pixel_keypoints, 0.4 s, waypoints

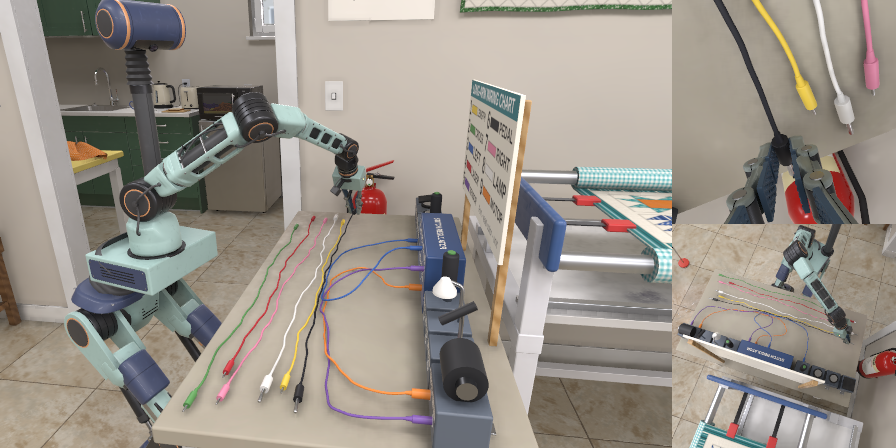R 65 -56 1557, 15 63 77, -95 -14 29, 14. Base. Camera 548, 0 -94 -35

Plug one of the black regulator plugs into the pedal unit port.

R515432501526467500522465500 B500500500
